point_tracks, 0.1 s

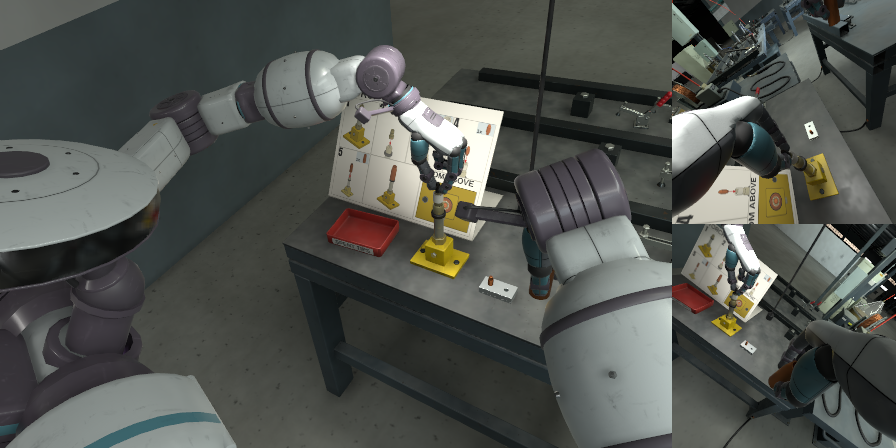R 289 69 709, 15 75 64, 46 -63 63, 19, tips 22 38 153, 30 81 155, 6 75 154. L 207 -81 1035, 13 76 64, -89 -19 41, 0, tips 20 -46 152, 25 -70 155, 9 -54 84. Camera 849, -14 -75 -64
0: (554.1, 205.9, 0.632)
1: (540.1, 282.9, 0.697)
2: (545.9, 263.4, 0.722)
3: (0.022, 0.038, 0.153)
4: (0.030, 0.081, 0.155)
5: (0.006, 0.075, 0.154)
10: (437.1, 131.3, 0.958)
11: (432.6, 182.1, 1.039)
12: (442.3, 183.6, 1.031)
13: (0.020, -0.046, 0.152)
14: (0.025, -0.070, 0.155)
15: (0.009, -0.054, 0.084)

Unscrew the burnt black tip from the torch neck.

0: (553.7, 205.6, 0.633)
1: (541.1, 278.7, 0.702)
2: (544.6, 266.8, 0.717)
3: (0.023, 0.050, 0.150)
4: (0.029, 0.071, 0.152)
5: (0.006, 0.073, 0.154)
10: (435.7, 130.9, 0.958)
11: (431.9, 182.7, 1.036)
12: (441.9, 182.1, 1.033)
13: (0.024, -0.064, 0.146)
14: (0.028, -0.051, 0.147)
15: (0.009, -0.054, 0.081)
